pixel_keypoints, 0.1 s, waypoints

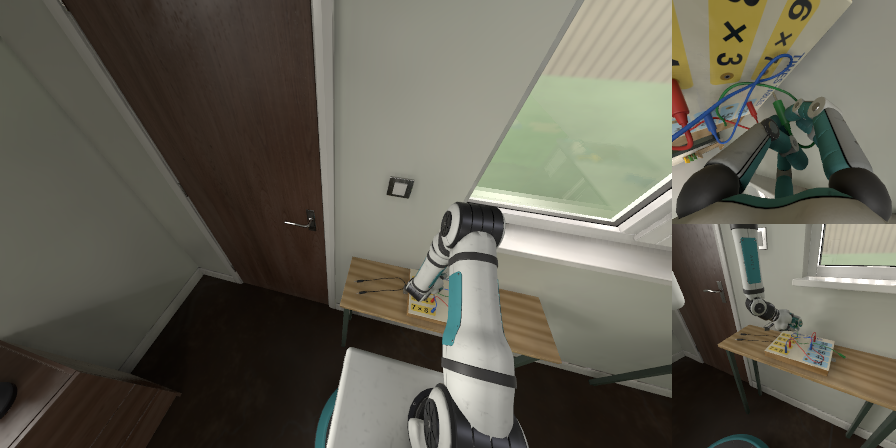R 451 240 1014, 60 1 80, 42 -85 -30, 35, tips 0 28 100, 11 0 142, 14 20 146, -14 20 147, -12 -1 143. Base. Camera 1016, 0 -67 -74

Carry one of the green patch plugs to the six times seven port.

R587582517592585512601569505t500500499i488501493m500500500r500500499l512501493 B500500500
